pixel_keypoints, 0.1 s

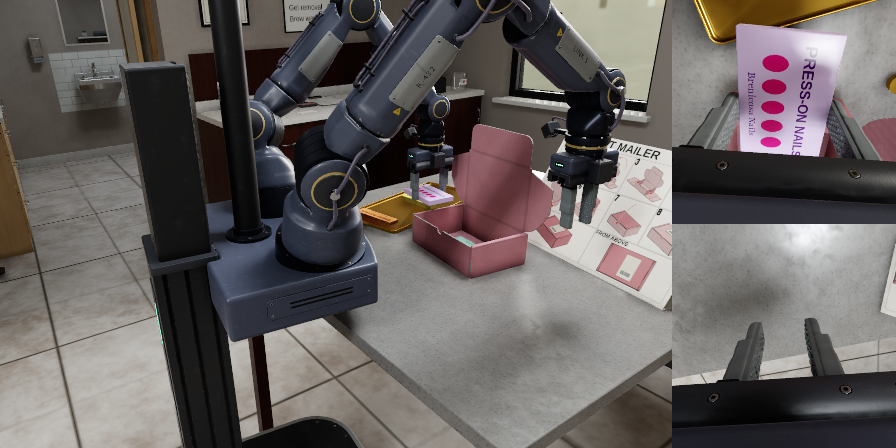R 425 -9 903, 4 93 37, 91 -19 37, 35. L 245 -83 1346, 4 93 37, 91 -18 37, 74. Base. Camera 545, -4 -93 -37

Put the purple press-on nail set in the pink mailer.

R747392500 L608393459620458460591466461 B500500500
